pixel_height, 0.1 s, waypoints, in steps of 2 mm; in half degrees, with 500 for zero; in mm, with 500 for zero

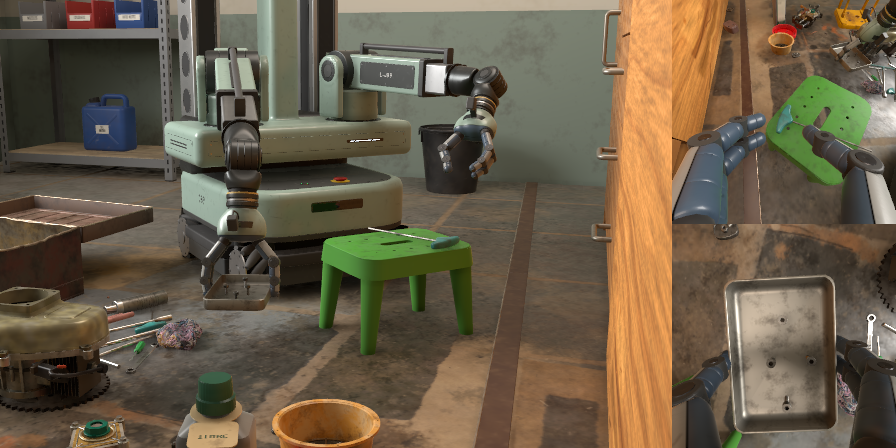R -175 433 1454, -1 96 -27, -100 1 7, 104, tips 0 -63 145, 12 59 147, -12 59 147. L 263 244 1697, -33 68 -65, -89 0 46, 40, tips 0 29 145, 12 -28 147, -12 -28 147. Camera 585, 0 21 98, 100 0 0

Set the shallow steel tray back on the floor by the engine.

R212319052500514501486t500520502i500485501m500483501 L461167170500500500499t500500500i500500500m500500500
